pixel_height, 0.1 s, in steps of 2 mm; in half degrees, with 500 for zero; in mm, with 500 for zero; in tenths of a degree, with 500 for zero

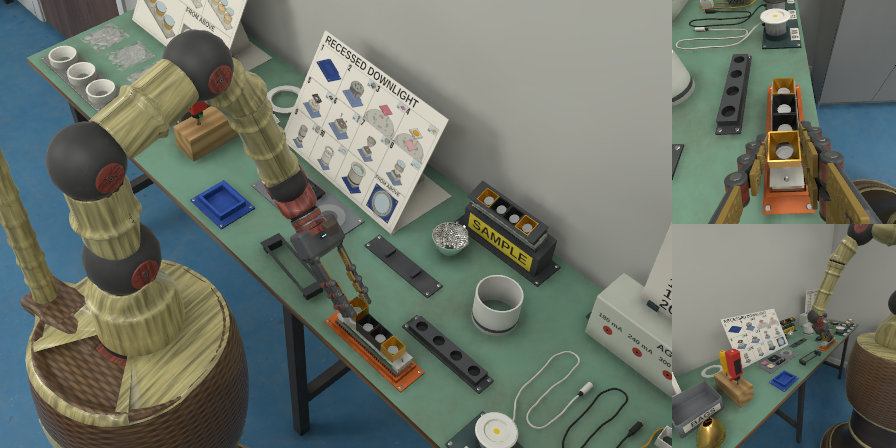R 25 1396 1050, 49 68 -55, -75 -1 -66, 34. Base. Camera 2287, -1 74 67, 100 1 0

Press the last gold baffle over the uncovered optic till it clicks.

R354303442500500500492 B500500500
